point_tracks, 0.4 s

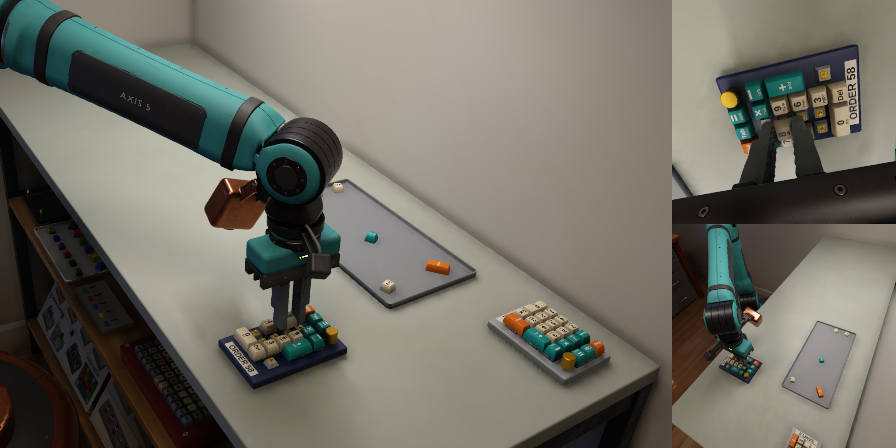R -61 119 990, -8 86 51, -82 23 -52, 17. Camera 658, 8 -86 -51
0: (293.7, 236.3, 0.929)
1: (300.3, 310.4, 1.000)
2: (276.3, 318.6, 0.981)

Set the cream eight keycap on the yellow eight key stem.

0: (293.4, 242.8, 0.934)
1: (294.7, 317.9, 1.001)
2: (281.7, 322.4, 0.990)
